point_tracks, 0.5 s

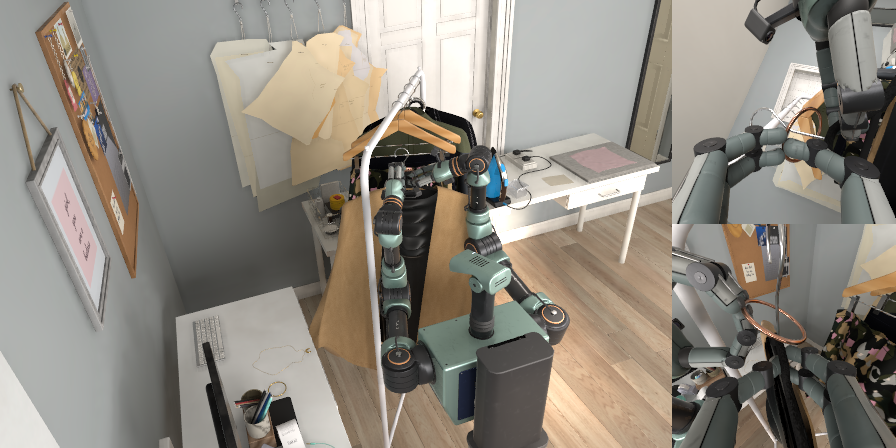R 249 -142 1747, -79 23 57, 39 -53 75, 0, tips 0 -8 144, 12 8 147, -12 3 144. L 208 -180 1704, 22 -75 62, 30 66 69, 0, tips 0 8 129, 12 -5 131, -12 -6 131. Camera 1545, -10 -84 -53
0: (443.9, 169.5, 1.679)
1: (409.9, 181.2, 1.739)
2: (411.6, 178.4, 1.754)
3: (0.000, -0.008, 0.144)
4: (0.012, 0.008, 0.147)
5: (-0.012, 0.003, 0.144)
10: (393.9, 193.9, 1.629)
11: (400.4, 169.3, 1.710)
12: (399.1, 164.7, 1.697)
13: (0.000, 0.008, 0.129)
14: (0.012, -0.005, 0.131)
15: (-0.012, -0.006, 0.131)

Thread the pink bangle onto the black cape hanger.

0: (444.2, 169.0, 1.677)
1: (410.2, 180.9, 1.737)
2: (411.9, 178.0, 1.752)
3: (0.000, 0.010, 0.134)
4: (0.012, -0.009, 0.139)
5: (-0.012, -0.017, 0.131)
10: (394.3, 195.3, 1.631)
11: (400.8, 170.7, 1.712)
12: (399.5, 166.1, 1.699)
13: (0.000, 0.005, 0.128)
14: (0.012, 0.002, 0.125)
15: (-0.012, 0.001, 0.126)
